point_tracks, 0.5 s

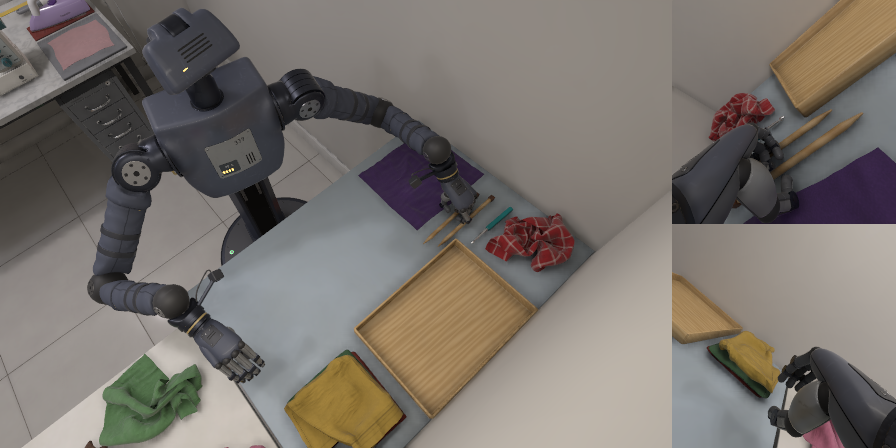R -188 307 892, 46 67 58, 64 20 -74, 35, tips 16 22 124, 21 72 125, 4 72 125, -12 72 121, -27 75 109. L 345 -24 1161, 11 50 86, -65 -62 45, 12, tips 17 -27 106, 18 -66 107, 6 -43 75, -10 -41 66, -22 -39 60. Base. Camera 1835, -8 -48 -88
0: (217.7, 332.0, 0.822)
1: (245.9, 353.4, 0.912)
2: (257.6, 364.5, 0.872)
3: (0.016, 0.022, 0.124)
4: (0.021, 0.072, 0.125)
5: (0.004, 0.072, 0.125)
6: (-0.012, 0.072, 0.121)
7: (-0.027, 0.075, 0.109)
10: (458.8, 191.6, 1.058)
11: (448.1, 211.6, 1.168)
12: (456.7, 218.3, 1.154)
13: (0.017, -0.027, 0.106)
14: (0.018, -0.066, 0.107)
15: (0.006, -0.043, 0.075)
16: (-0.010, -0.041, 0.066)
17: (-0.022, -0.039, 0.060)
base: (0.000, 0.000, 0.000)

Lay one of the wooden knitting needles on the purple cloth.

0: (218.3, 332.2, 0.823)
1: (246.3, 353.5, 0.913)
2: (258.2, 364.7, 0.872)
3: (0.015, 0.022, 0.124)
7: (-0.028, 0.074, 0.110)
10: (458.8, 192.9, 1.063)
11: (448.6, 213.1, 1.172)
12: (455.3, 218.4, 1.161)
13: (0.017, -0.032, 0.106)
14: (0.018, -0.060, 0.108)
17: (-0.021, -0.039, 0.060)
